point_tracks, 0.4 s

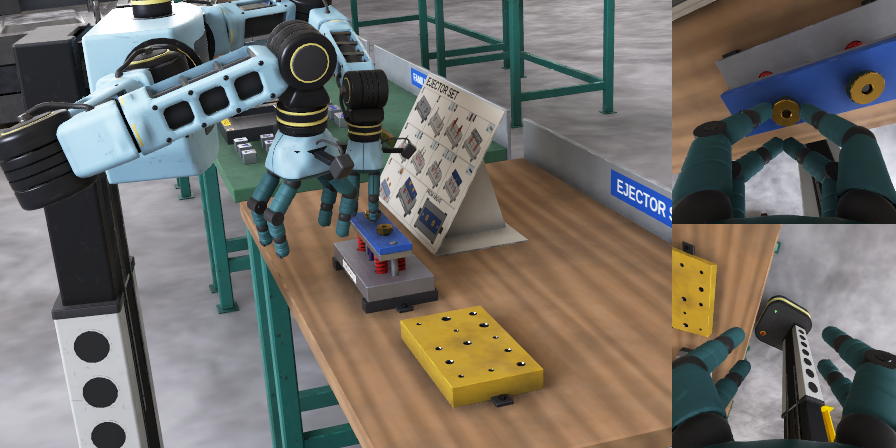R -39 9 1180, 0 90 45, -81 26 -52, 70, tips 19 -44 131, 19 43 131, -19 43 131, -19 -43 131. L 50 -26 1751, 0 94 35, -7 35 -94, 21, tips 18 20 131, 19 -17 131, -19 -7 127, -19 6 127. Base. Camera 1521, -8 -94 -34
0: (301.5, 137.9, 1.127)
1: (333.3, 220.3, 1.204)
2: (271.9, 240.1, 1.156)
3: (0.019, -0.044, 0.131)
4: (0.019, 0.043, 0.131)
5: (-0.019, 0.043, 0.131)
6: (-0.019, -0.043, 0.131)
10: (363.5, 144.4, 1.709)
11: (362.2, 212.5, 1.731)
12: (363.2, 204.9, 1.770)
13: (0.018, 0.020, 0.131)
14: (0.019, -0.017, 0.131)
15: (-0.019, -0.007, 0.127)
16: (-0.019, 0.006, 0.127)
base: (0.000, 0.000, 0.000)

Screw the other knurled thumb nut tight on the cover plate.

0: (301.8, 137.8, 1.127)
1: (333.7, 220.2, 1.204)
2: (272.0, 240.1, 1.156)
10: (366.2, 143.3, 1.713)
11: (361.9, 207.2, 1.757)
12: (374.7, 204.1, 1.768)
13: (0.018, 0.010, 0.128)
14: (0.018, -0.001, 0.125)
15: (-0.019, -0.004, 0.126)
16: (-0.019, 0.003, 0.126)
